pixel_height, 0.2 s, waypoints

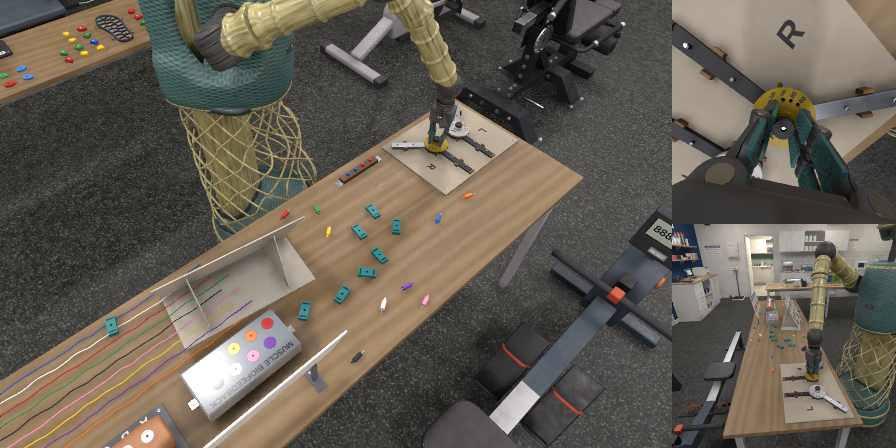R 382 1174 1311, 0 100 -1, -89 1 45, 25. Base. Camera 1232, 0 79 61, 100 0 0

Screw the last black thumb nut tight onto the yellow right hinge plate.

R436138056501543500495
